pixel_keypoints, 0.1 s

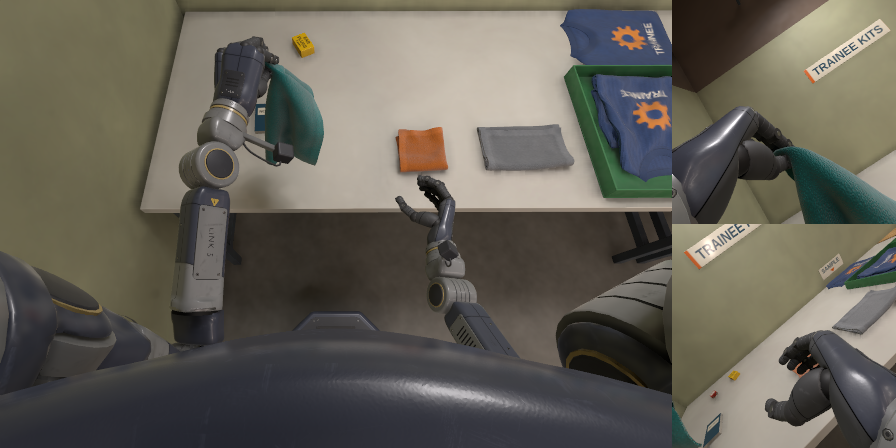R 165 -71 719, -62 -60 51, 75 -64 16, 50, tips 16 15 124, 21 79 125, 4 80 125, -13 81 122, -27 82 109. L -119 -284 586, 19 -55 81, -12 81 57, 0, tips 14 -41 125, 24 -53 127, 5 -53 126, -13 -47 121, -28 -49 110. Base. Head 0 69. Camera 855, 0 -36 -93

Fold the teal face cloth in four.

R618499500564464501585436499t500500500i500500500m500501500r500500500l500501500 L412266491444256489445238488t505468485i495519492m500510495r500500500l500500500 B500500500
